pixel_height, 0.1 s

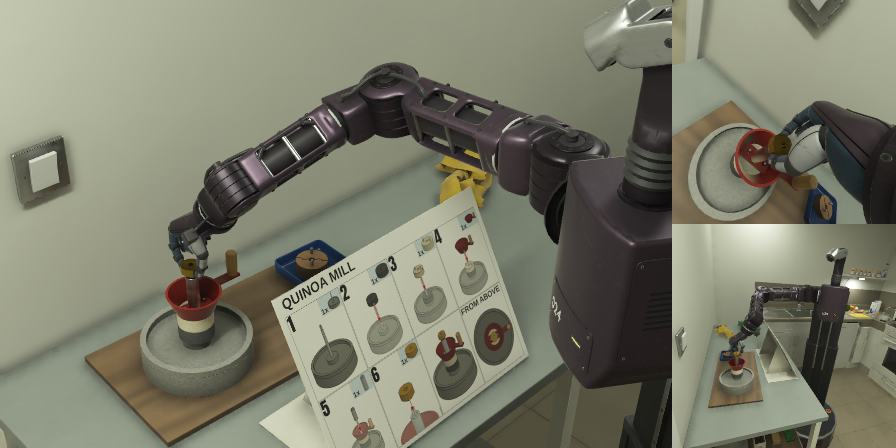R -217 976 1304, 0 100 -1, -72 1 69, 14, tips 12 21 104, 14 58 105, 5 36 54, -8 35 48, -18 34 43. Base. Camera 1175, 0 57 82, 100 -1 0

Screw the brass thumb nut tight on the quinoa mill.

R190267198501562499486t503519494i502479493m500501499r500500500l500500500 B500500500
